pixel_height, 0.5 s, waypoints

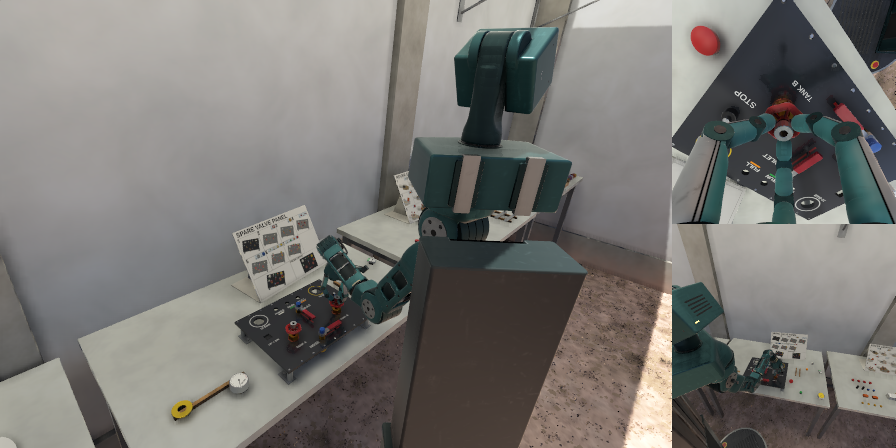R 35 771 1053, 0 100 -1, -50 -1 -87, 23, tips 0 -20 152, 16 9 151, -17 10 152. Base. Camera 899, 2 42 91, 100 -4 0

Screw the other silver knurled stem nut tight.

R336296128501420500493t500505500i498499501m503498500 B500500500
